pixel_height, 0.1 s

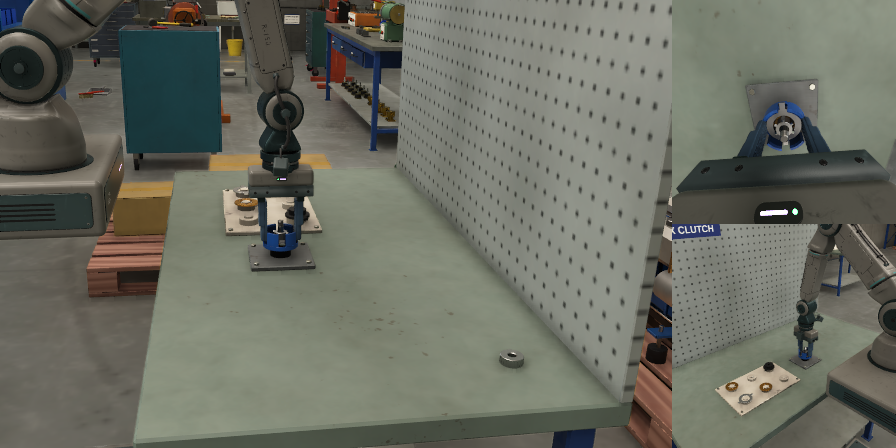R -88 448 1242, 0 100 0, -99 0 -17, 49. Base. Camera 498, 1 33 95, 100 -2 0

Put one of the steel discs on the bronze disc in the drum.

R280232050500500500510 B500500500
